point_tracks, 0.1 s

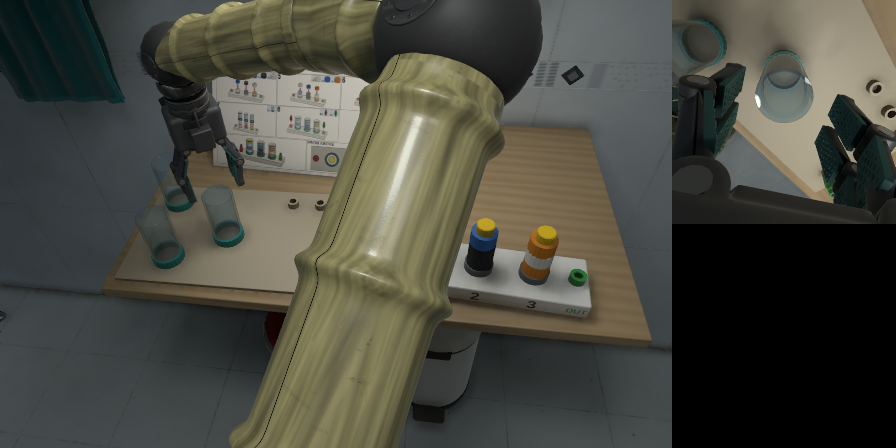R -211 -76 888, 6 69 72, 89 -36 27, 72. Base. Camera 722, -6 -70 -72
0: (193.1, 119.9, 0.802)
1: (184.9, 187.8, 0.876)
2: (236.6, 169.8, 0.900)
base: (0.000, 0.000, 0.000)

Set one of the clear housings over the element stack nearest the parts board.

0: (197.1, 132.3, 0.819)
1: (188.7, 198.0, 0.892)
2: (239.4, 180.1, 0.917)
